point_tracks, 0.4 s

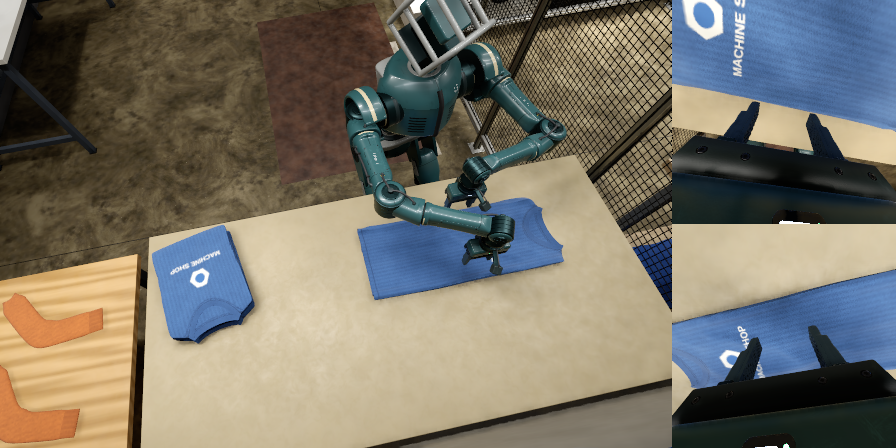R 440 108 1128, 4 45 89, -98 19 -5, 66. L 407 -62 1208, 4 44 90, -98 19 -5, 66. Base. Camera 2015, -5 -44 -90
0: (488.9, 242.0, 1.021)
1: (489.1, 254.8, 1.130)
2: (462.5, 260.1, 1.126)
10: (466.8, 185.6, 1.100)
11: (444.1, 207.0, 1.206)
12: (469.0, 202.1, 1.210)
base: (0.000, 0.000, 0.000)

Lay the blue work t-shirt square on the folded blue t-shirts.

0: (488.1, 243.1, 1.026)
1: (488.3, 255.7, 1.135)
2: (461.9, 261.0, 1.131)
10: (466.2, 186.8, 1.105)
11: (443.7, 208.0, 1.211)
12: (468.5, 203.1, 1.215)
